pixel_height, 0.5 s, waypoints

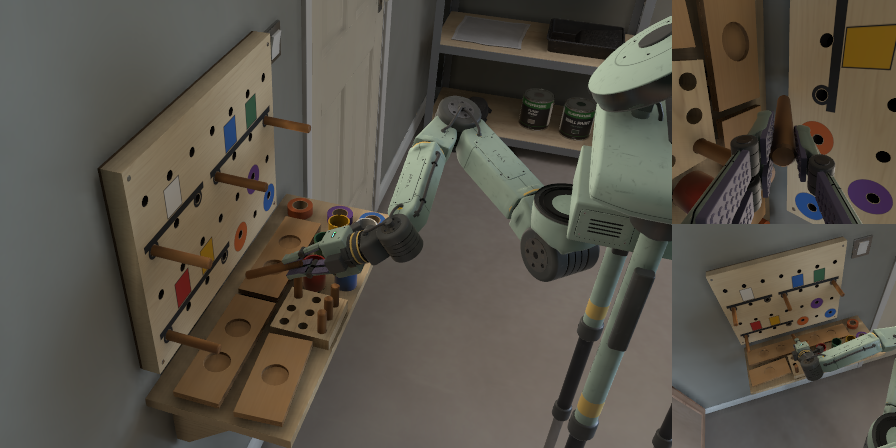R -67 939 1114, -82 50 28, -48 -86 16, 17. Base. Camera 1100, 1 60 80, 100 -2 0

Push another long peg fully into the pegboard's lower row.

R286269143518500557483
